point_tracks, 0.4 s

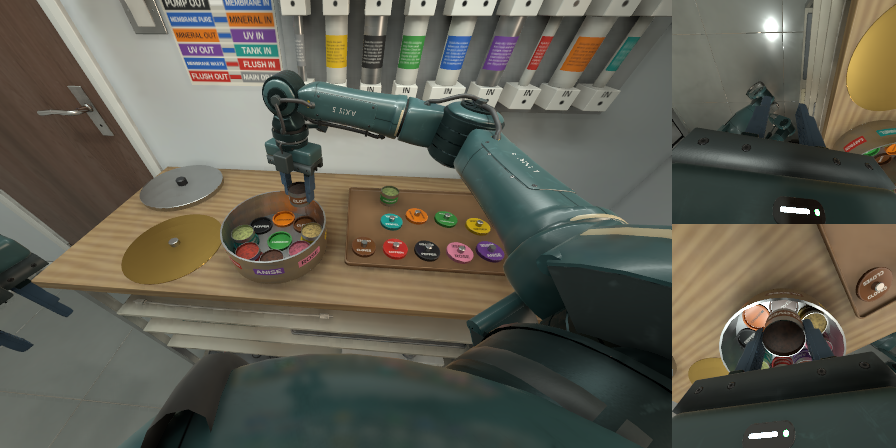R -87 -75 531, 0 72 70, 88 33 -34, 51. L -393 133 296, 1 72 70, 32 -66 68, 36. Base. Head -26 44. Camera 1252, 0 -72 -70
0: (291.3, 142.5, 0.447)
1: (286.4, 187.4, 0.543)
2: (311.0, 195.7, 0.519)
10: (-79.8, 272.7, 0.213)
11: (61.8, 304.7, 0.315)
12: (10.2, 345.5, 0.277)
base: (0.000, 0.000, 0.000)
head: (-0.455, 0.772)

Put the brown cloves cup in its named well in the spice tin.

0: (292.4, 146.3, 0.453)
1: (288.6, 190.8, 0.547)
2: (310.0, 197.8, 0.527)
10: (-79.8, 272.8, 0.213)
11: (61.8, 304.8, 0.315)
12: (10.3, 345.6, 0.277)
